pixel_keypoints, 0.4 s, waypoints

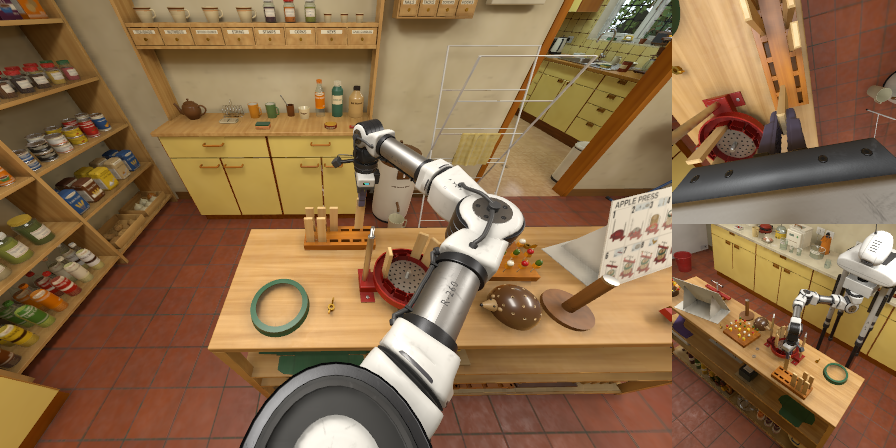R 84 -76 743, 0 71 70, -1 -70 71, 9. Base. Head 0 44. Camera 666, 0 -72 -69

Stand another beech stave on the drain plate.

R582435356572490376571484369 B500500500
